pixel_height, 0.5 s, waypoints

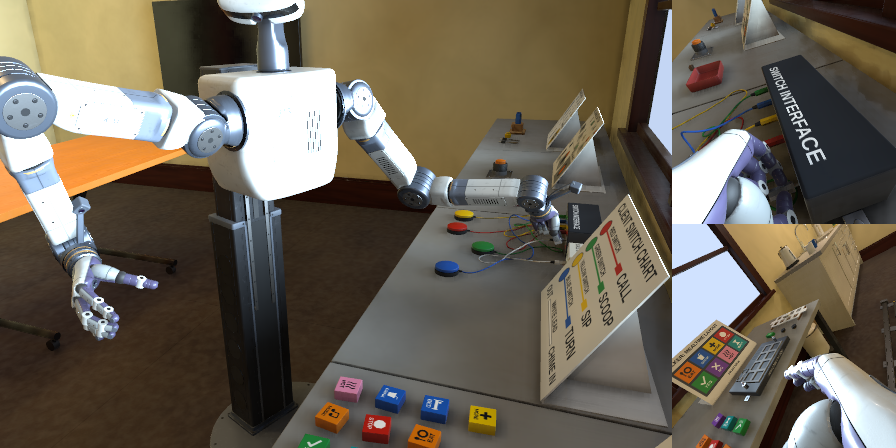R -357 425 798, 93 31 -21, -23 5 -97, 96, tips 15 -12 123, 21 106 124, 4 106 125, -13 107 122, -28 104 102. L 615 589 1389, 37 92 -13, -32 0 -95, 0, tips 17 -37 106, 18 -56 108, 7 -45 63, -10 -43 56, -21 -42 51. Base. Camera 620, -1 35 94, 100 3 0

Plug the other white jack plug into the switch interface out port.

R132300195 L564242032500500499500t504480487i505520485m500500500r500500500l500500500
